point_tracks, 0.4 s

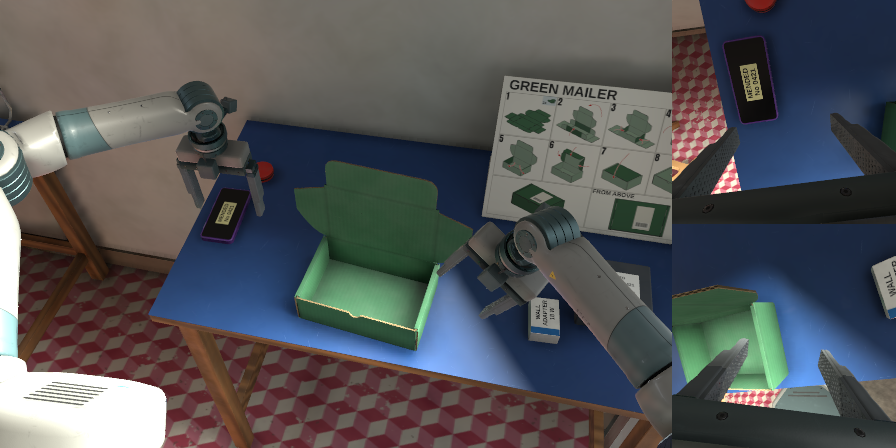R 228 116 1129, -26 39 88, 70 71 -10, 93. L -217 -40 1308, 7 62 78, 97 13 -19, 120. Base. Camera 1080, -6 -64 -76
0: (497.8, 266.9, 1.023)
1: (441.8, 266.2, 1.135)
2: (487.8, 312.2, 1.123)
10: (215.6, 162.2, 1.215)
11: (261.0, 207.5, 1.295)
12: (196.4, 199.1, 1.322)
base: (0.000, 0.000, 0.000)

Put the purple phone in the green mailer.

0: (517.2, 268.5, 1.013)
1: (483.6, 263.7, 1.151)
2: (513.1, 338.6, 1.080)
10: (208.1, 156.1, 1.301)
11: (250.8, 199.4, 1.380)
12: (189.8, 192.3, 1.406)
